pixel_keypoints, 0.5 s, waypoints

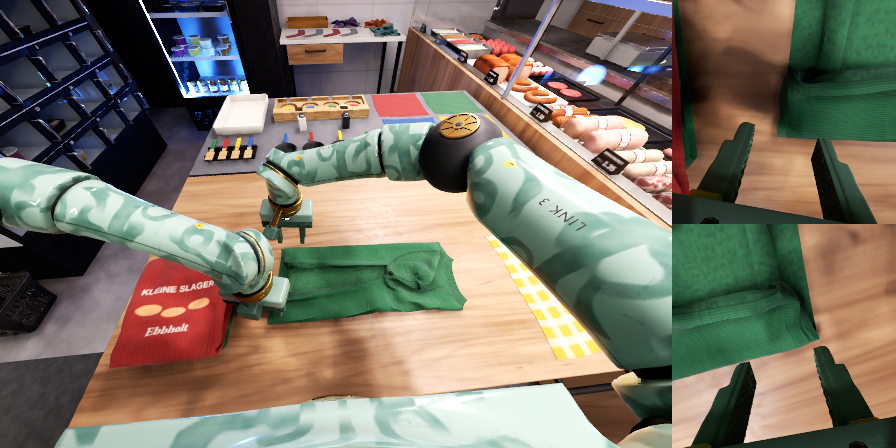R -116 36 580, -7 63 78, -100 -2 -7, 46. L -148 182 479, -6 63 77, 99 13 -4, 45. Base. Head -4 52. Camera 1351, 0 -62 -78

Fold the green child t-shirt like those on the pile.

R441482527459526525435526522 L422595525447628529417630511 B500500500
